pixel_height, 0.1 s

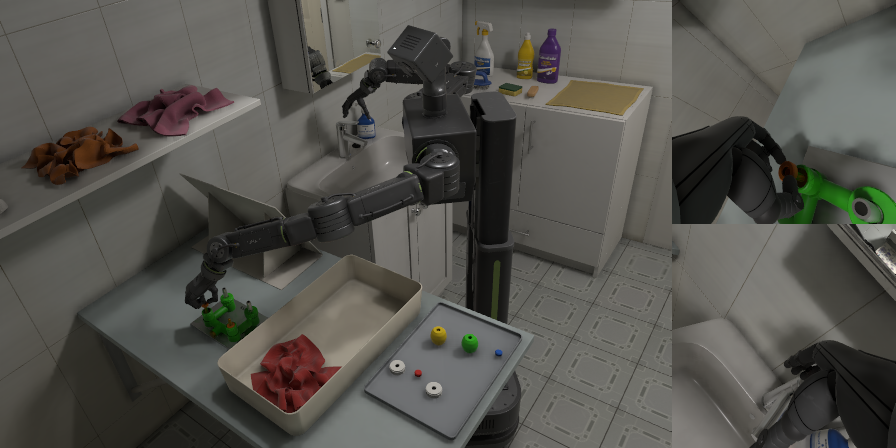R -17 831 1969, 0 100 0, -90 0 44, 81, tips 13 -10 103, 18 89 104, 3 90 105, -11 90 102, -24 88 86. L -466 962 1110, 2 100 0, 97 -2 25, 7, tips 15 -24 90, 15 -52 91, 6 -37 56, -9 -35 50, -18 -34 45. Base. Camera 1038, -6 55 83, 99 11 0

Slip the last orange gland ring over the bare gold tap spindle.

R356115206t500500500 L205308064500500501496t500498499i500502499m500500500r500500500l500500501 B500500500
